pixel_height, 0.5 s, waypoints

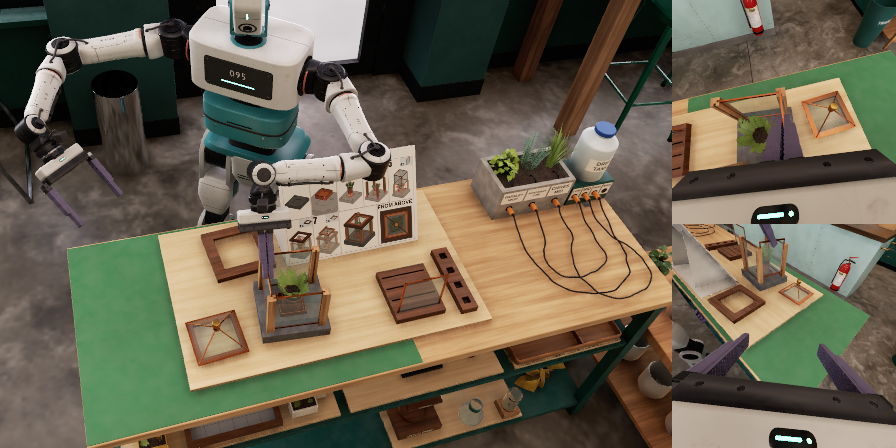R -486 1400 1233, 66 62 -42, -53 0 -85, 128. L -24 1400 1049, 13 81 -58, -98 0 -22, 2. Base. Camera 1600, 8 75 66, 99 -11 0

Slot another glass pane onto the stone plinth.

R098206200 L267277179500500500498 B500500500
